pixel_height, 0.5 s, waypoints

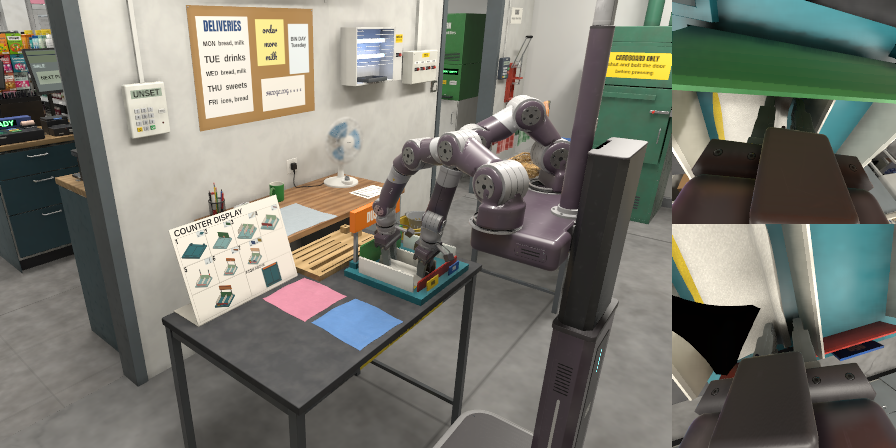R 297 782 1501, -4 95 31, 68 -20 71, 25. L 189 780 1590, 13 98 16, 64 -21 74, 25. Base. Camera 832, 0 37 93, 100 1 0

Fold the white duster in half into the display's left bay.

R423270050500500500493 L389258052500500502493 B500499500
